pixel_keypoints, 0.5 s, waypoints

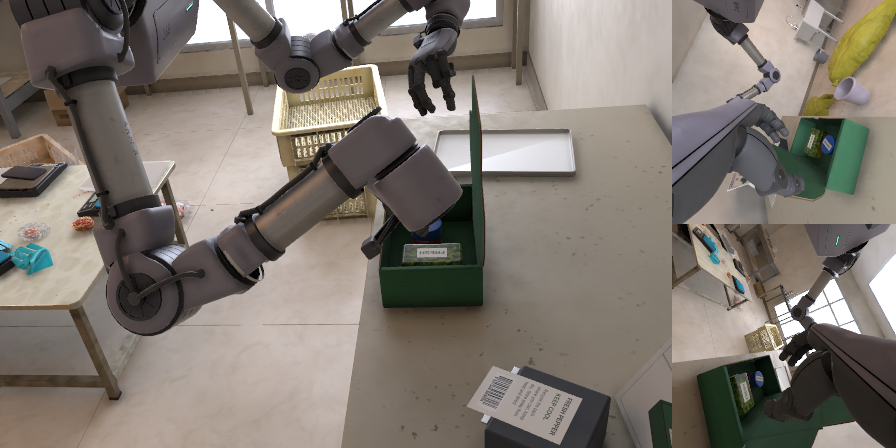R 97 -17 917, 38 40 83, -52 -65 55, 61, tips 15 9 124, 24 84 125, 5 85 125, -11 40 66, -27 38 60. L 188 -218 1201, 28 96 0, 68 -20 70, 61, tips 15 -9 125, 24 -85 125, 5 -85 125, -11 -40 67, -27 -38 60. Base. Camera 1512, -13 -83 -54

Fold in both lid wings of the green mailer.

R606418485649513480614450486t500500500i500500500m500500500r500500500l500500499 L607236476639328481617334473t500500500i500500500m500500500r500500500l500500499 B500500500
